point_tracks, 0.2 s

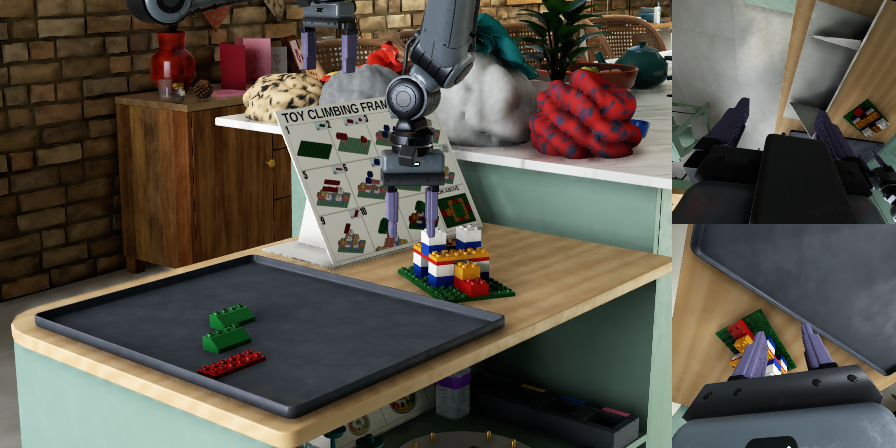R 119 7 1755, 1 97 24, -100 1 -4, 49. L -14 -312 2202, 1 97 23, 74 15 -66, 94. Base. Camera 540, 0 -97 -24
0: (411.5, 152.1, 1.726)
1: (432.5, 227.4, 1.756)
2: (388.9, 228.0, 1.754)
10: (327.6, 1.9, 2.174)
11: (349.6, 65.9, 2.165)
12: (307.1, 62.3, 2.240)
base: (0.000, 0.000, 0.000)

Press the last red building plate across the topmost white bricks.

0: (391.1, 157.9, 1.690)
1: (413.0, 235.2, 1.716)
2: (368.3, 234.9, 1.720)
10: (327.6, 2.0, 2.174)
11: (349.6, 66.0, 2.165)
12: (307.1, 62.4, 2.240)
